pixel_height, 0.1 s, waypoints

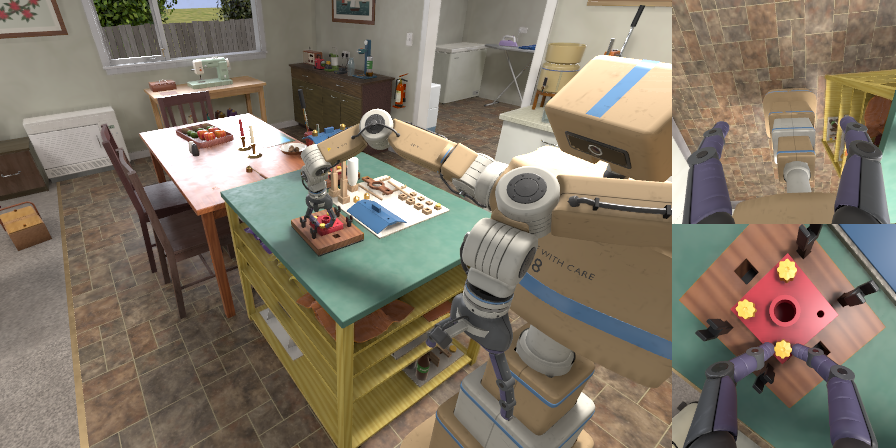R -58 697 1106, 6 97 25, 97 0 -26, 18, tips 0 -19 145, 0 16 146. L 196 503 360, 0 100 0, -53 0 85, 126, tips 0 75 146, 0 -74 147. Base. Camera 768, -1 53 85, 100 2 0

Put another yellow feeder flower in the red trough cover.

R322223074500501499522t500491500i500514500 L465371264500500500500 B499500500
